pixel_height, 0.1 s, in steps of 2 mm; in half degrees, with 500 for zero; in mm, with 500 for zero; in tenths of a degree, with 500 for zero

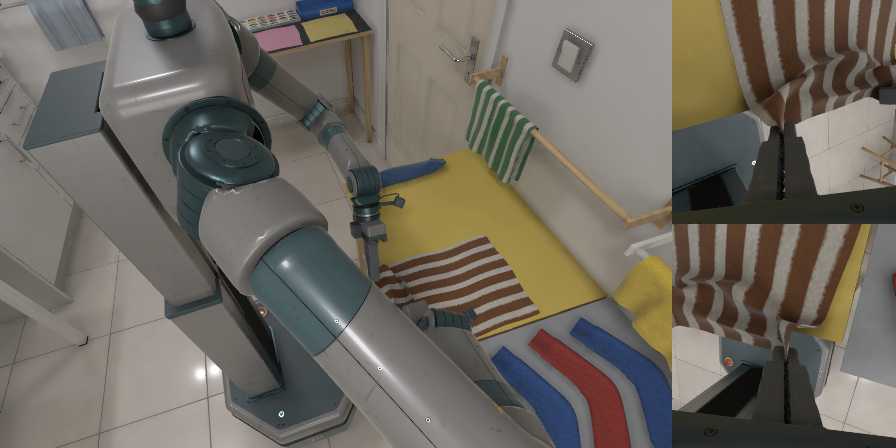R 75 860 344, -20 92 33, 24 38 -90, 2. L 20 859 519, 5 86 -51, 29 -50 -82, 3. Base. Camera 1641, -7 77 63, 100 9 0

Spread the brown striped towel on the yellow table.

R409335390500500500499 L380272391500500500499 B500500500
